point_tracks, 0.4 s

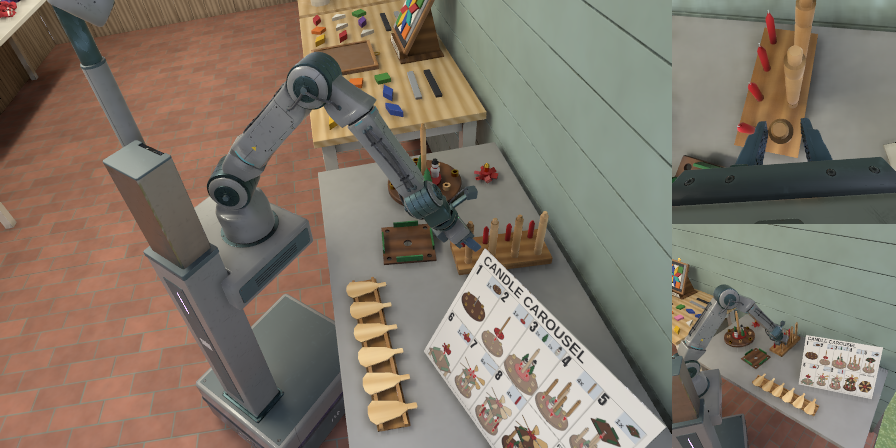R 340 41 1261, 65 43 63, 30 62 -73, 39. Base. Camera 1027, -14 -73 -67
0: (445.5, 218.7, 1.185)
1: (463.9, 231.9, 1.282)
2: (475.5, 246.9, 1.239)
base: (0.000, 0.000, 0.000)

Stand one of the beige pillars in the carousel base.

0: (445.5, 218.6, 1.185)
1: (467.6, 236.7, 1.268)
2: (471.6, 241.8, 1.254)
